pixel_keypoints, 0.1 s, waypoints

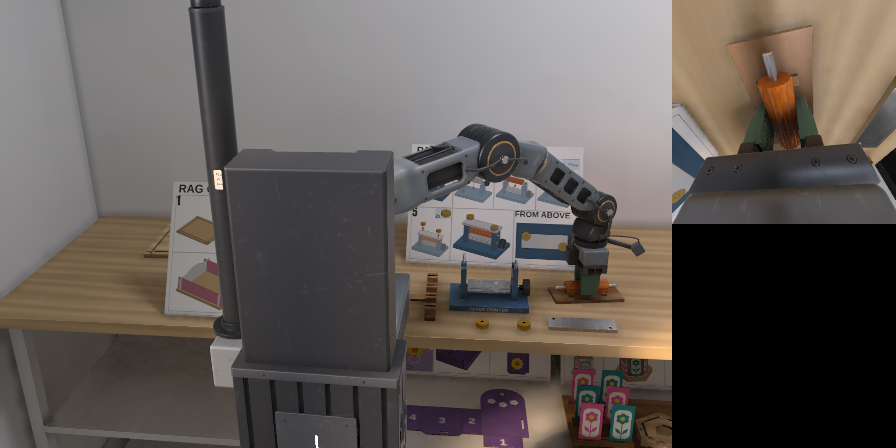R 558 137 1663, 4 93 37, 0 37 -93, 29. Base. Camera 799, -4 -93 -37

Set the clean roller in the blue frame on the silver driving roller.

R750478486744550479746556495 B500500500
